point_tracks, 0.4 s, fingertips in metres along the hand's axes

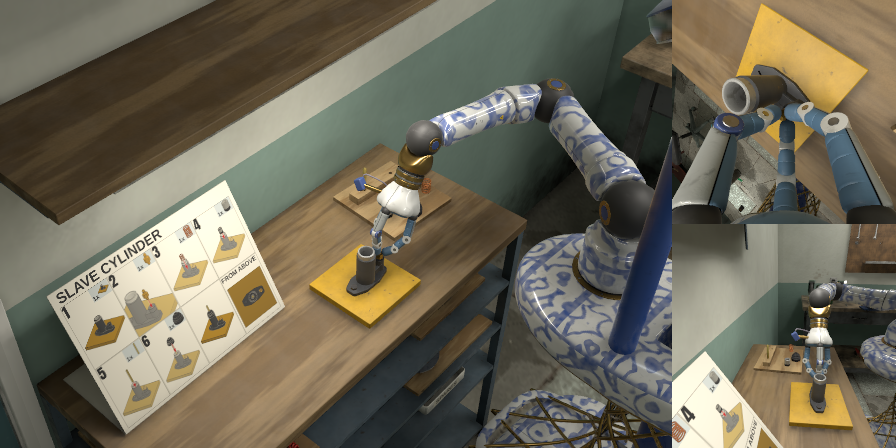R 95 51 1881, -33 89 31, 59 -6 80, 7, tips 0 -12 147, 11 3 146, -7 9 146. Camera 1381, 0 -74 -67
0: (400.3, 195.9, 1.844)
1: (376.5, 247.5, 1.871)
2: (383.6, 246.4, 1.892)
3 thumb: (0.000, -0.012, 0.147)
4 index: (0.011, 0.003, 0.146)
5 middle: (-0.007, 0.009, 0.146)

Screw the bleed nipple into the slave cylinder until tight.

0: (400.1, 196.9, 1.843)
1: (375.4, 246.5, 1.880)
2: (384.3, 249.6, 1.881)
3 thumb: (0.000, -0.009, 0.146)
4 index: (0.005, 0.003, 0.145)
5 middle: (-0.004, 0.004, 0.144)
